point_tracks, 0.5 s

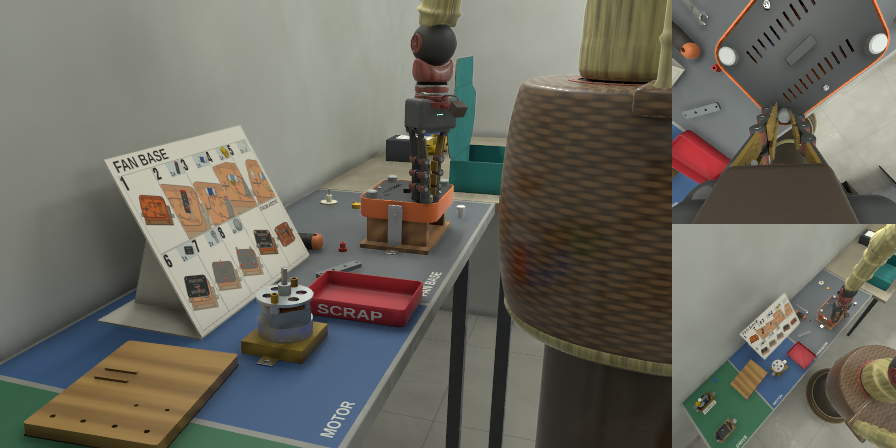R 178 -64 1320, -1 97 25, 85 -13 51, 20. Base. Camera 414, 0 -96 -27
0: (429.2, 128.4, 1.289)
1: (418.6, 191.3, 1.310)
2: (434.6, 189.2, 1.330)
base: (0.000, 0.000, 0.000)

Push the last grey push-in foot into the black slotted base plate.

0: (428.7, 129.6, 1.289)
1: (419.5, 192.3, 1.313)
2: (433.1, 190.3, 1.329)
